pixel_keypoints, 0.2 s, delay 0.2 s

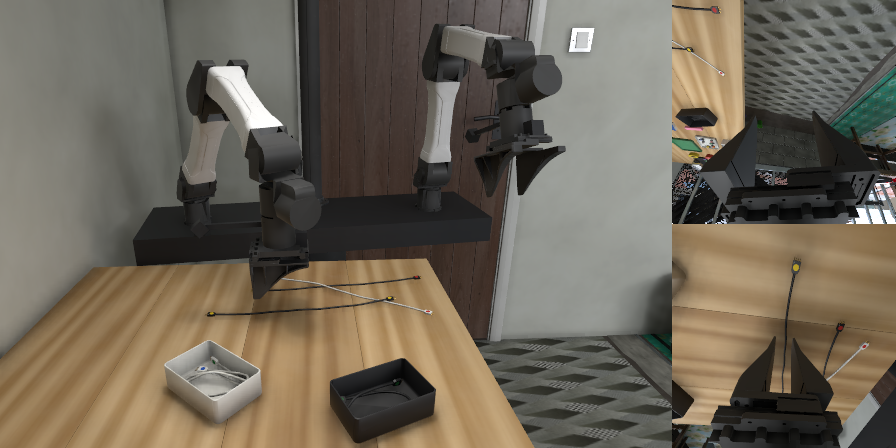R -142 118 834, 1 94 35, -9 -35 93, 22. L 325 -65 892, 8 100 -2, 92 -7 40, 75. Camera 1249, 0 -94 -34

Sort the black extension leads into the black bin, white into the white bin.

R416505503420605504421589504 L661356500685447500647450500
